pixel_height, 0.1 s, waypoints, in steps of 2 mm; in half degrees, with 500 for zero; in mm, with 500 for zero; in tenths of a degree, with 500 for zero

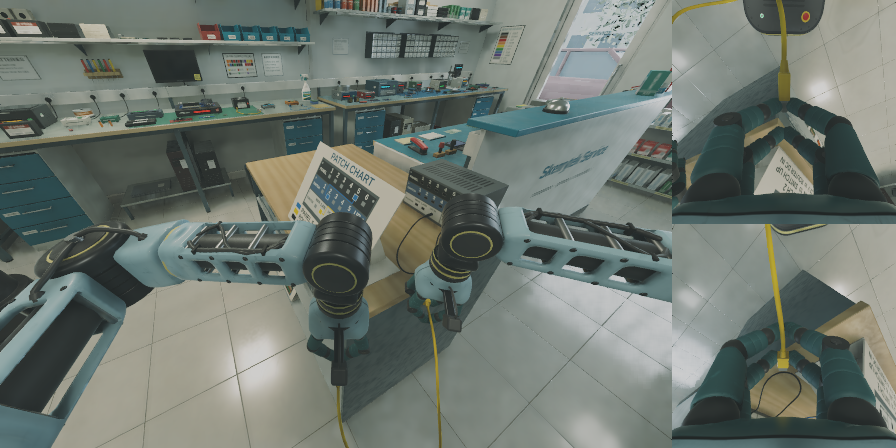R 177 401 258, 2 99 10, -98 0 20, 0, tips 19 -4 129, 19 5 130, -19 10 130, -19 -13 131. L 3 392 189, 0 100 5, -100 0 1, 1, tips 19 9 130, 19 -8 130, -19 -5 130, -19 5 130. Base. Camera 1352, 0 60 80, 100 0 0

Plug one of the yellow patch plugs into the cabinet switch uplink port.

R426308475501500501500t500528479i500459461m500457461r500546461 L337342480500500500499t500478487i500532477m500531477r500469477 B503486510
